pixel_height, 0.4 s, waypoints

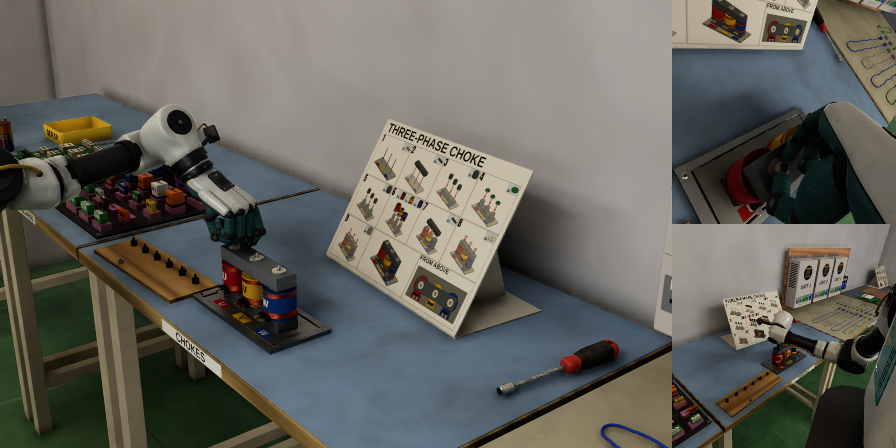R -175 562 1376, 0 100 -1, 92 0 -39, 4, tips 17 33 106, 18 61 108, 6 43 73, -10 40 65, -21 39 59. Base. Camera 663, 0 35 94, 100 1 0

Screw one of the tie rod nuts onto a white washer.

R236247102501405500501t500500500i500500500m500500500r500500501l500500500 B500500500
